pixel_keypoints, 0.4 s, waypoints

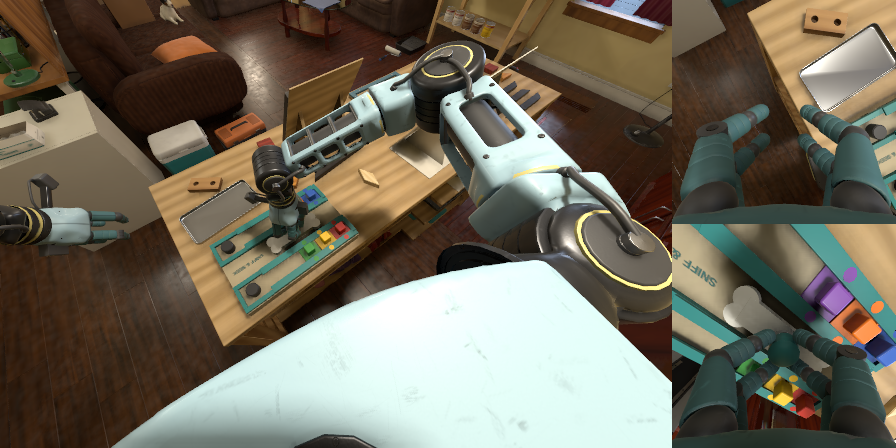R -116 9 601, 0 48 88, 20 -86 47, 17, tips 19 -16 129, 19 17 129, -19 14 129, -19 -13 128. L -495 13 491, -7 7 100, 99 -15 8, 32, tips 19 24 131, 19 -23 131, -19 -24 131, -19 24 131. Base. Camera 603, 0 -48 -88

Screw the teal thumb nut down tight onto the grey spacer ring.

R447466501460507508452499493t500500501i500500500m500494498r500503499 L210502501290504501262510500t500500500i500500500m500499500r500501500 B500500500
